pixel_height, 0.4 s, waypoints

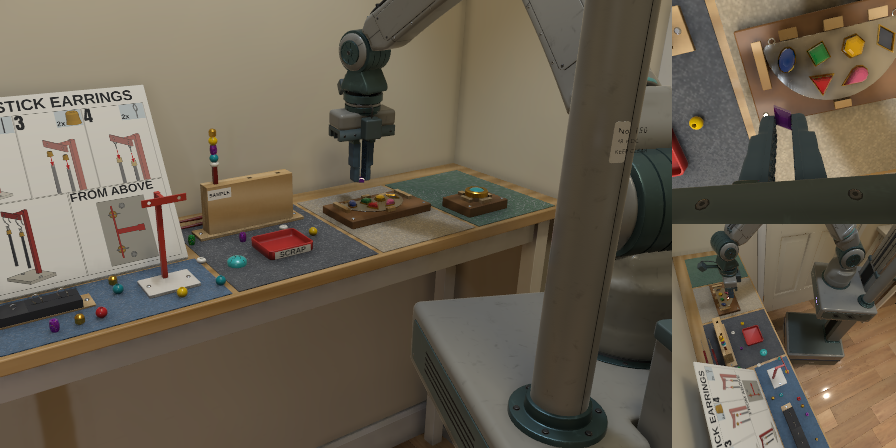R 48 359 1163, -1 100 5, 90 -1 44, 12. Camera 455, 0 37 93, 100 -1 0

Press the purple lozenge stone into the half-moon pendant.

R388170079500503501488
